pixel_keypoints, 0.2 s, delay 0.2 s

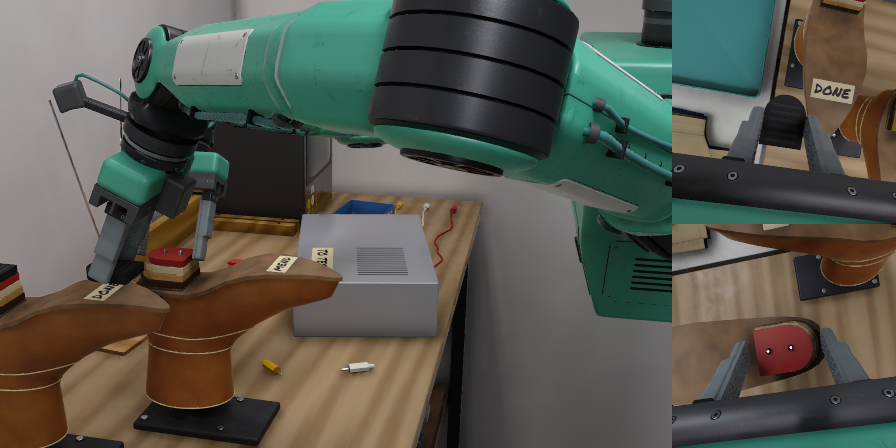R -207 30 1058, -12 98 -16, -97 -8 23, 69. L -221 36 845, -40 84 38, 23 -30 92, 40. Base. Camera 1391, 0 -95 -31

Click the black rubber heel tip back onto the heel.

R348384496367527496301519496 L317397500291540495267565505 B500500500
